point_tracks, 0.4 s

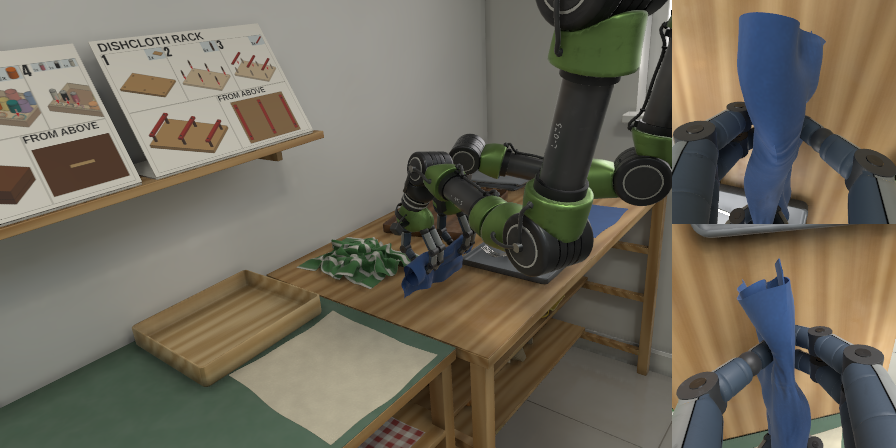R 299 55 1278, 24 94 23, 67 1 -74, 5, tips 0 -13 145, 12 9 146, -12 10 147. L 203 94 1208, 24 94 23, -67 -1 74, 16, tips 0 16 145, 12 -15 147, -12 -18 147. Base. Camera 635, -12 -93 -35
0: (448.8, 198.4, 1.251)
1: (453.9, 245.4, 1.287)
2: (462.6, 245.8, 1.269)
3: (0.000, -0.013, 0.145)
4: (0.012, 0.009, 0.146)
5: (-0.012, 0.010, 0.147)
10: (412.9, 214.5, 1.181)
11: (417.6, 263.5, 1.222)
12: (429.9, 264.5, 1.195)
13: (0.000, 0.016, 0.145)
14: (0.012, -0.015, 0.147)
15: (-0.012, -0.018, 0.147)
base: (0.000, 0.000, 0.000)

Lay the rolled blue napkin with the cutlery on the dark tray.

0: (443.2, 185.3, 1.249)
1: (448.7, 232.5, 1.285)
2: (455.7, 232.8, 1.271)
3: (0.000, 0.000, 0.139)
4: (0.012, -0.001, 0.143)
5: (-0.012, -0.001, 0.142)
10: (408.3, 200.6, 1.177)
11: (415.1, 250.3, 1.213)
12: (422.4, 250.8, 1.198)
13: (0.000, 0.003, 0.140)
14: (0.012, -0.005, 0.143)
15: (-0.012, -0.006, 0.143)
